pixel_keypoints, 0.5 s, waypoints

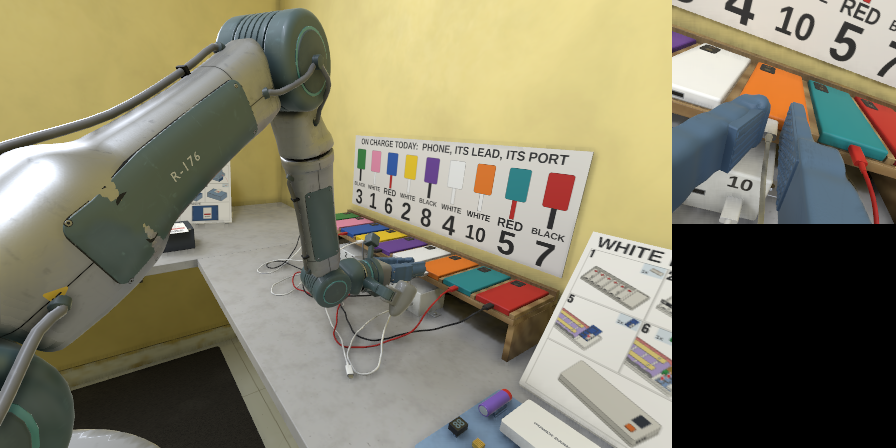R 188 101 753, 84 -2 55, 54 21 -82, 12. Base. Camera 426, 4 -96 -28

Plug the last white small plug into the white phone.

R537569482570557493586566475 B500500500
